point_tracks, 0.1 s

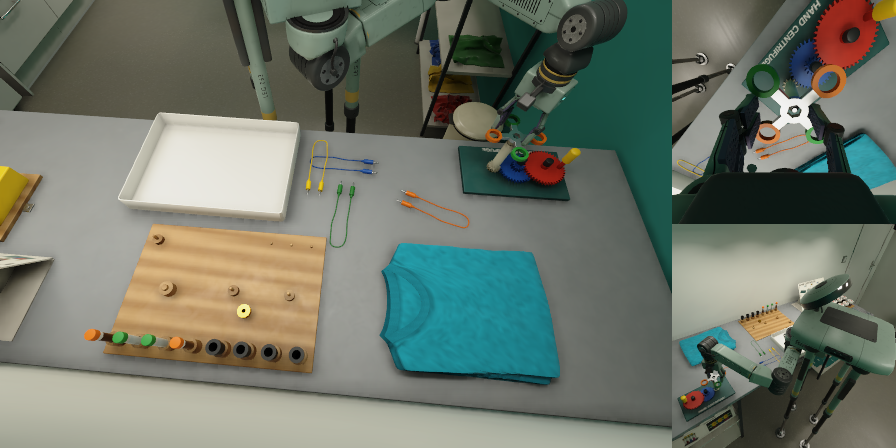R 424 -225 735, 0 44 90, 65 68 -33, 63. Base. Camera 720, 0 -44 -90
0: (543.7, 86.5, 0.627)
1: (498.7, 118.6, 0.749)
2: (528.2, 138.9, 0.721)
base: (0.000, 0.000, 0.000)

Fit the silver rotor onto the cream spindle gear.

0: (542.3, 88.5, 0.631)
1: (499.2, 121.2, 0.752)
2: (525.4, 139.2, 0.727)
